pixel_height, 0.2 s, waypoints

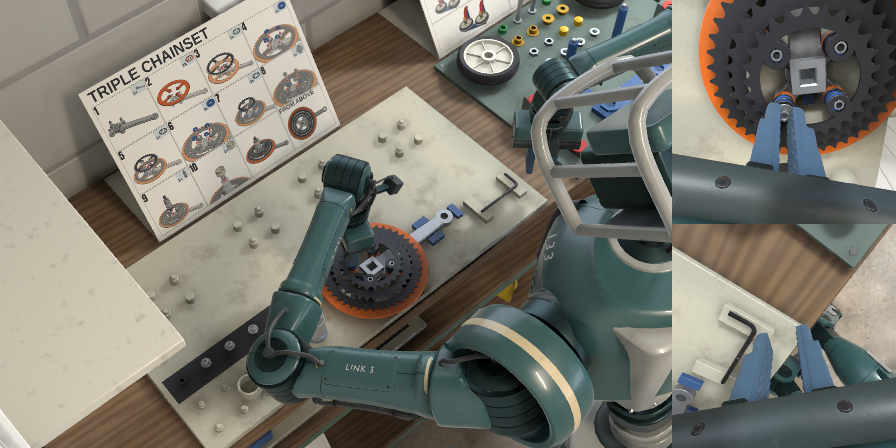R 306 1270 1029, 0 100 0, 100 0 -8, 23. L -27 1283 858, 0 100 0, 34 0 -94, 8. Base. Camera 1347, -3 81 58, 100 4 0

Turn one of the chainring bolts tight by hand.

R538165077 L350255064500559500492 B500499500
